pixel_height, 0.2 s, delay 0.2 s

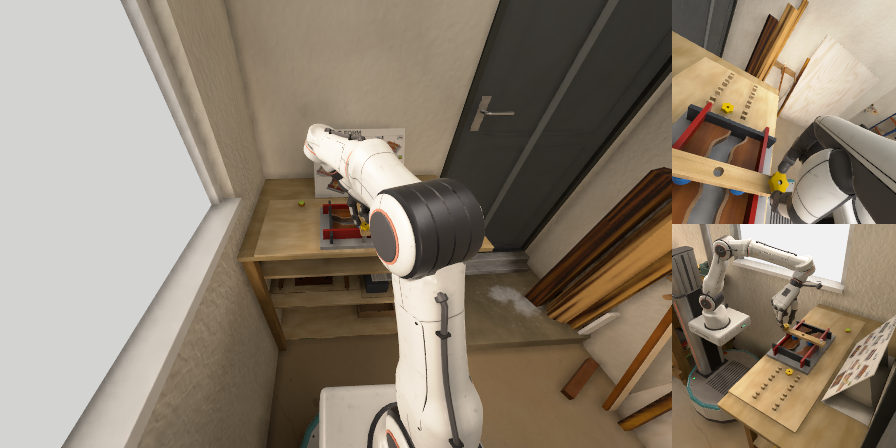R 101 481 569, 1 100 0, 97 -1 -25, 16, tips 17 41 176, 23 92 179, 9 64 89, -14 61 79, -31 60 72. Camera 601, 0 65 76, 100 0 0

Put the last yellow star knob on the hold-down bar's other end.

R376208152500477501505t503496500i499504499m500497512r500497508l501498505
